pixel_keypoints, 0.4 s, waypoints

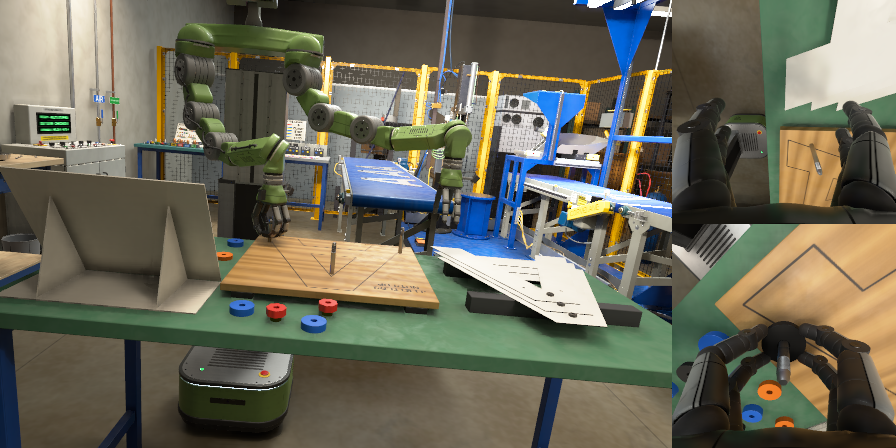R -204 24 1378, -8 97 22, 80 20 -56, 33, tips 19 -24 146, 18 24 146, -18 24 146, -18 -24 146. L 352 -29 1431, -8 97 22, -3 21 -98, 126, tips 18 74 147, 18 -74 147, -18 -74 147, -18 74 147. Base. Camera 402, 8 -97 -21

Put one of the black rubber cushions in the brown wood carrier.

R436463503429517500438521506t500512496i500482494m500483495r500518494 L613430500613492500603479500 B500500500
